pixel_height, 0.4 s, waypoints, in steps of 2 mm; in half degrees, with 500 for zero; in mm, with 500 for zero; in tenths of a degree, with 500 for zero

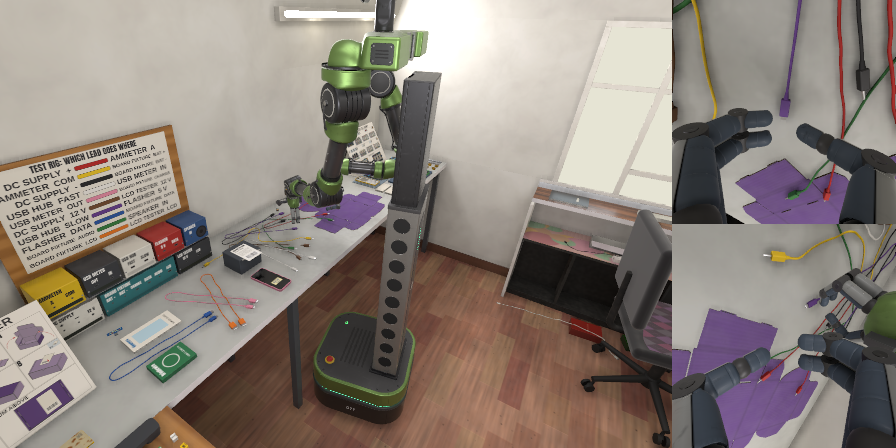R -51 830 1576, -47 88 9, -88 -47 2, 27, tips 0 -22 129, 12 22 131, -12 21 130. L -193 908 1581, 2 100 -4, -26 4 96, 23, tips 0 21 129, 12 -19 131, -12 -19 130. Base. Camera 1757, 1 50 86, 100 -2 0

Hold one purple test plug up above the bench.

R322207463500500500501t500500500i500500500m500500500 L293224414500503500501t500500500i500500500m500500500 B500500500
